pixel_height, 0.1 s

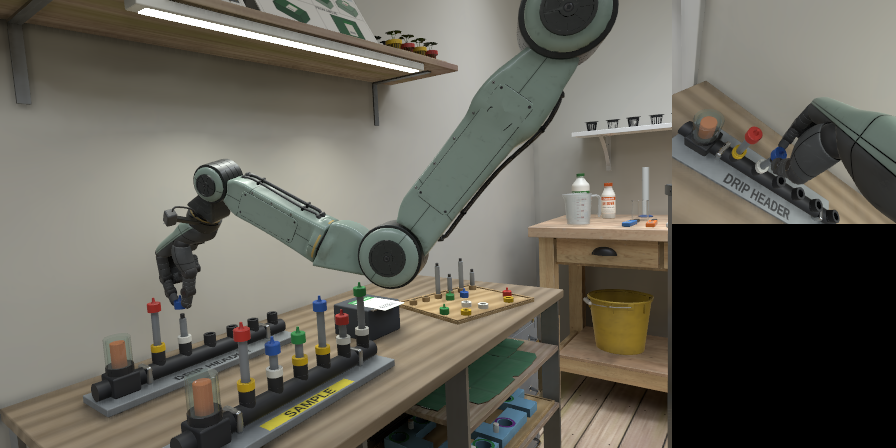R -325 218 946, -3 100 2, -77 -3 63, 9, tips 20 36 148, 21 74 150, 8 54 76, -13 52 68. Base. Camera 378, -1 10 100, 100 6 0

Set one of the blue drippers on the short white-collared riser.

R179298156500500500491t502513497i501488497m500500500r500500500 B500500500
